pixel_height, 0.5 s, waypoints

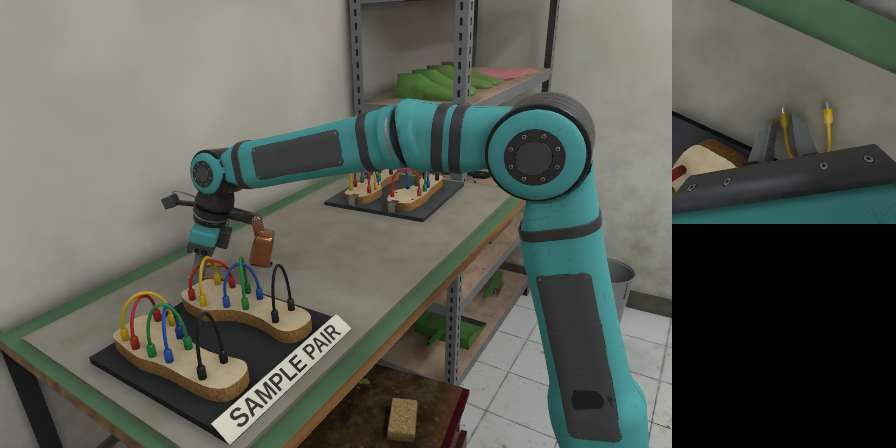R -306 467 872, -34 94 -1, -3 0 100, 24. Camera 490, -2 39 92, 100 6 0

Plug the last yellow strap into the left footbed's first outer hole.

R198273023500500500476
